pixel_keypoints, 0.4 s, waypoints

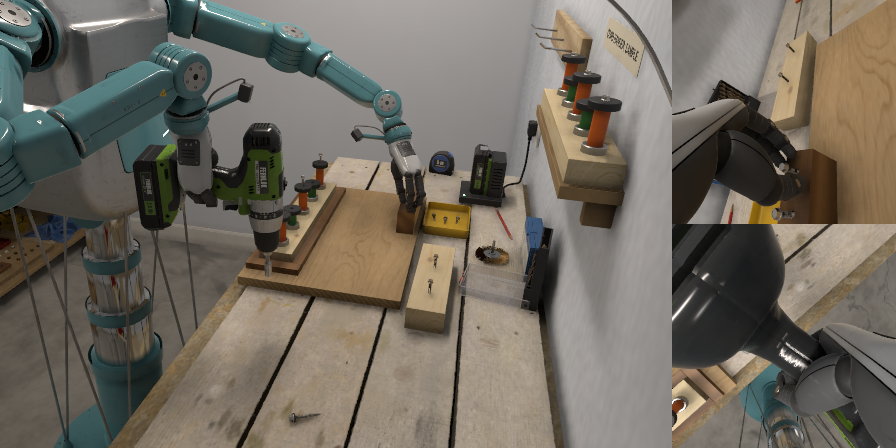R -203 -59 997, 7 29 96, -11 95 -28, 0, tips 20 57 110, 21 45 88, 5 37 79. L 164 -54 1382, 7 89 44, -40 -38 83, 21, tips 15 -29 124, 21 -65 125, 4 -64 126. Base. Camera 648, 3 -90 -44

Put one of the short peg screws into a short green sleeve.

R356398498378434498376451497t509529474i499491490m501498490 L568390500566460496572467504t500493500i500508500m500509500 B500500500
